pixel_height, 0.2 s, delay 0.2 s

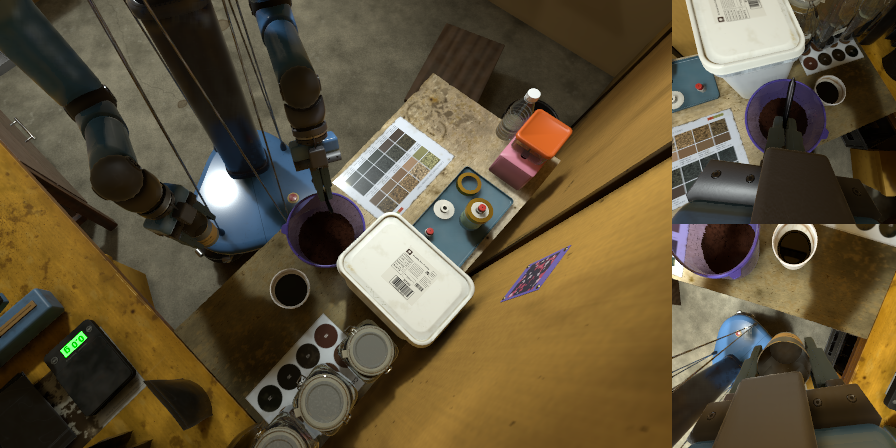R -290 770 257, 30 95 -8, -27 0 -96, 57. L -27 752 334, 19 76 -62, -96 0 -28, 6. Base. Camera 952, 0 94 33, 100 0 0

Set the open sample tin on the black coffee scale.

R202229182500500501490 L325192200500500501494 B500501500
